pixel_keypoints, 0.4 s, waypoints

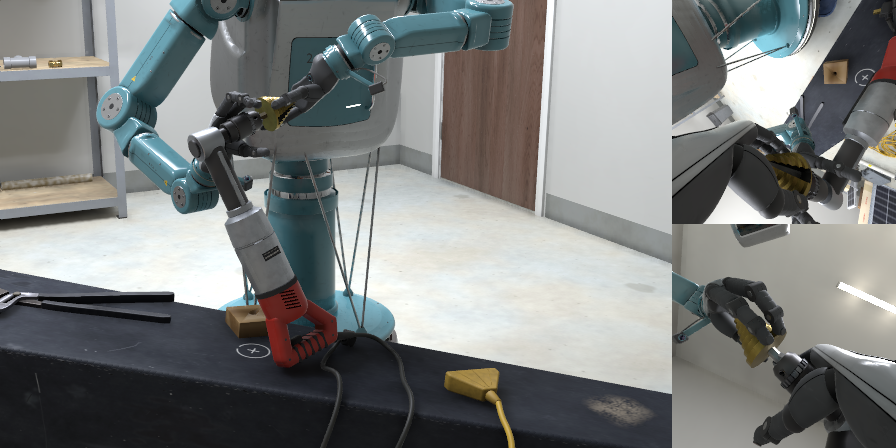R -133 -163 1606, 70 -2 -72, -19 -97 -16, 68, tips 15 3 127, 21 84 126, 4 88 125. L -114 -195 1674, -73 43 -53, 42 -34 -84, 53, tips 14 -12 125, 23 -79 126, 4 -80 125. Camera 1101, 0 -96 -27

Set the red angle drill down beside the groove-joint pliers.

R378363507422395507407326500t500503498i500499499m500495500 L484297499441322502429344495t509441474i497542485m501524493
